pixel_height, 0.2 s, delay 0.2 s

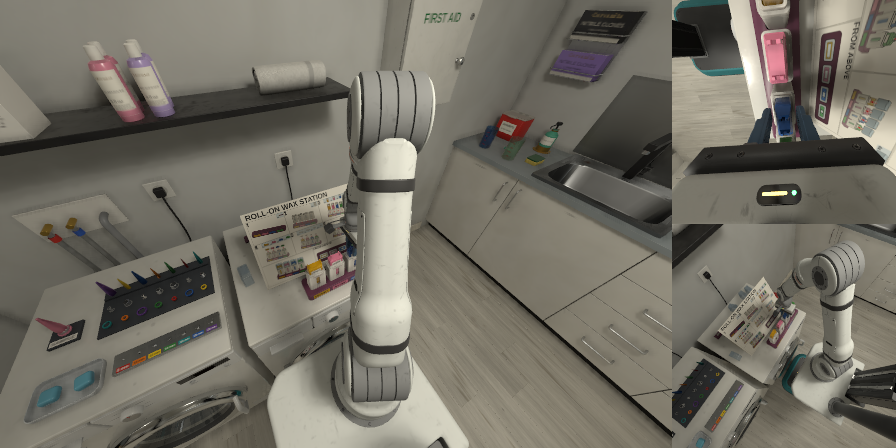R 58 638 506, 0 100 1, -48 -1 88, 34. Base. Camera 787, 0 71 70, 100 0 0

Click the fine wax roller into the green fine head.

R351242178500500500500
